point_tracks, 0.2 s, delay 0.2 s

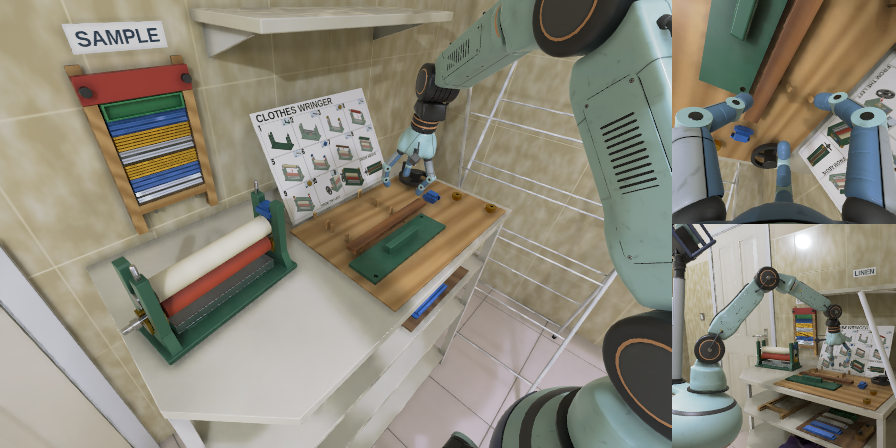R 181 -112 833, -13 73 67, -69 -56 47, 77, tips 0 -47 146, 40 23 147, -41 23 146. Base. Camera 524, 3 -80 -60
0: (417.7, 138.9, 0.752)
1: (418.6, 189.7, 0.810)
2: (389.4, 171.4, 0.856)
3: (0.000, -0.047, 0.146)
4: (0.040, 0.023, 0.147)
5: (-0.041, 0.023, 0.146)
base: (0.000, 0.000, 0.000)

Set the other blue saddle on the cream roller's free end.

0: (443.7, 140.8, 0.807)
1: (443.0, 188.3, 0.865)
2: (414.2, 171.1, 0.910)
4: (0.041, 0.023, 0.147)
5: (-0.041, 0.024, 0.146)
